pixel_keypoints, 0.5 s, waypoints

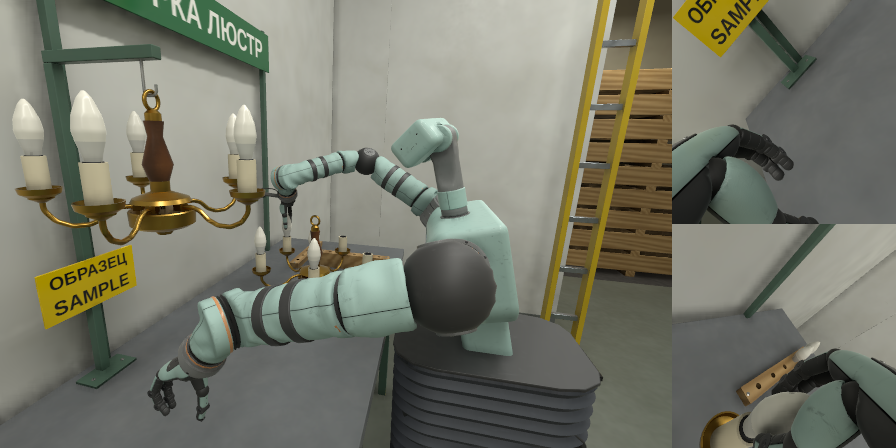R -175 2 1186, -3 97 24, 0 -24 97, 33, tips 12 17 104, 20 62 105, 5 62 105. L -238 291 529, -2 97 24, 97 8 -25, 45, tips 12 -10 104, 20 -68 105, 6 -68 105. Base. Camera 498, 2 -97 -24

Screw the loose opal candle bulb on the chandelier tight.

R449449501457501507444497495t500496500i500503500m500503500 L343673501368781500330767502t500499500i500500500m500500500 B500501501
